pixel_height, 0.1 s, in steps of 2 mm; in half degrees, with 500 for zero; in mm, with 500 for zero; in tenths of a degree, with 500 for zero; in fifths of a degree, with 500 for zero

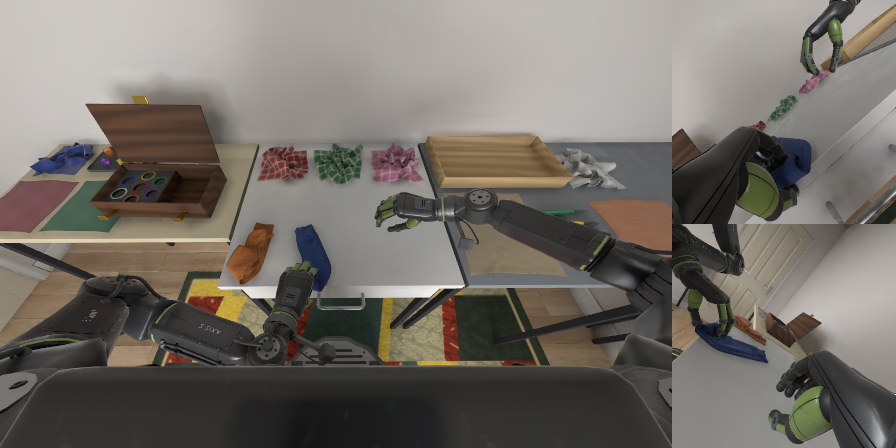R 137 511 352, -48 87 12, -85 -49 21, 24, tips 15 27 124, 21 66 125, 4 67 125, -13 67 122, -27 68 110. L -69 575 211, 10 87 48, -18 49 -86, 28, tips 16 -28 123, 21 -70 125, 4 -73 125, -12 -67 122, -28 -68 109. Base. Head 0 55. Camera 1362, 0 82 57, 100 0 0

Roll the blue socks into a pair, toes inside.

R385224426500500500499t500500500i500500500m500500500r500500500l500500500 L309283393499502501495t500498499i500503500m500502500r500500500l500500500 B500500500 E499500
